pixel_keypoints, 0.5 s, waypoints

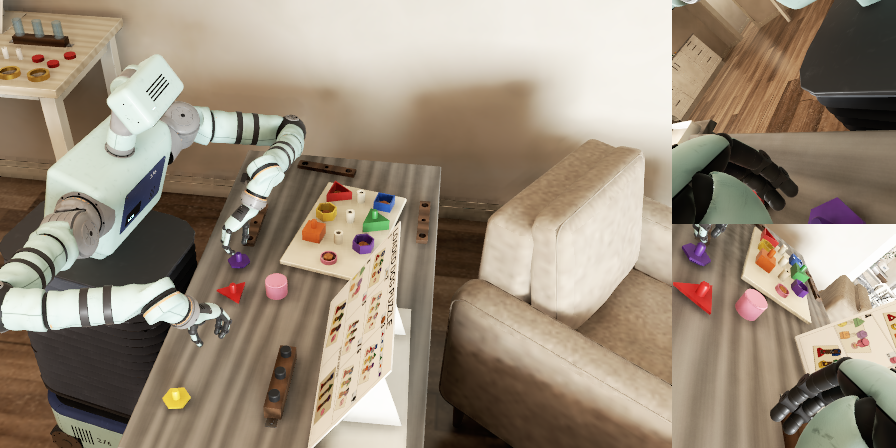R -261 232 1531, -1 78 62, 75 -41 52, 32, tips 13 17 104, 18 61 105, 3 62 105. L -247 52 1863, -1 78 62, 68 -45 58, 32, tips 13 -17 104, 18 -62 106, 3 -62 105. Base. Camera 1260, 1 -78 -62

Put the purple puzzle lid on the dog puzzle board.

R367604500362677499385656501t500500500i500499500m500499500 L397480505408529503395542506t500498500i499503500m500501500 B500500500
